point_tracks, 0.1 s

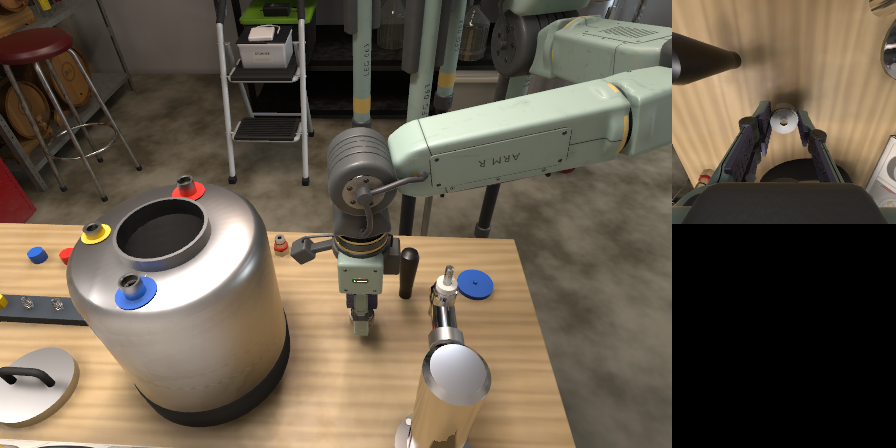R 36 124 608, 5 72 69, -7 69 -72, 33. Base. Camera 553, -4 -72 -69
0: (360.2, 253.2, 0.525)
1: (361.0, 295.2, 0.627)
2: (360.1, 326.5, 0.588)
base: (0.000, 0.000, 0.000)

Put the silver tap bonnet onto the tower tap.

0: (360.1, 229.1, 0.496)
1: (354.0, 280.2, 0.594)
2: (367.3, 305.2, 0.563)
